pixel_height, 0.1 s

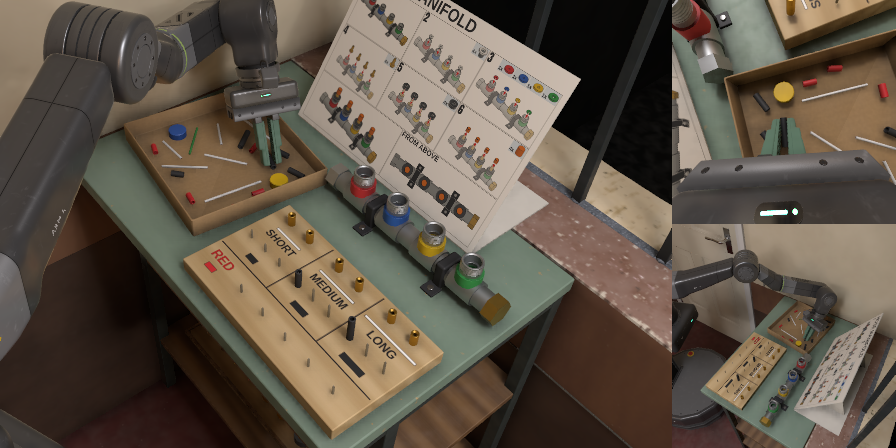R -54 835 959, 17 90 -41, -92 0 -38, 9. Base. Camera 855, 5 72 70, 100 -7 0

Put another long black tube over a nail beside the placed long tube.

R269155021500500500491 B500500500
